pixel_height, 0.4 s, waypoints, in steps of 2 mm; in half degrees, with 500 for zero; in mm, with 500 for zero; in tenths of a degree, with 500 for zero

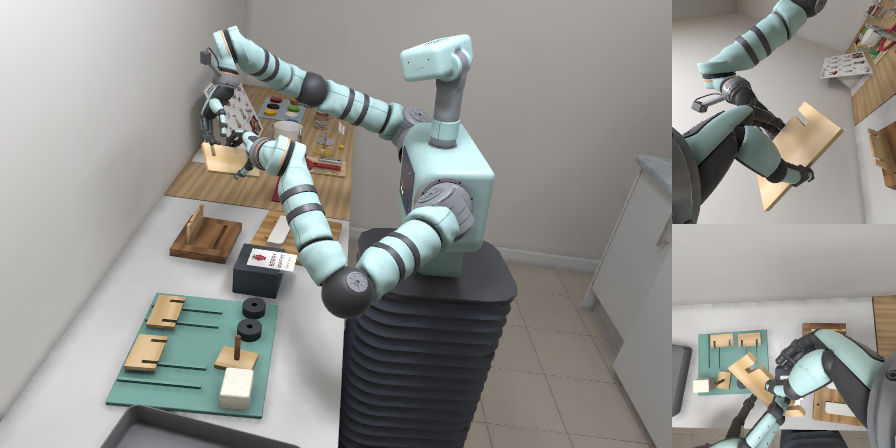R -201 467 1172, 34 61 -72, -58 74 35, 24, tips 13 21 105, 18 57 105, 3 57 105. L -159 505 1144, -58 74 35, 27 58 -77, 63, tips 17 -2 104, 18 -79 106, 4 -77 106. Base. Camera 1710, 6 48 87, 99 -13 0

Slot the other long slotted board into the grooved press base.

R219148612505497492499t500499500i501499500m500500500 L233159602500500500485t499483498i500503501m500514498 B500500500
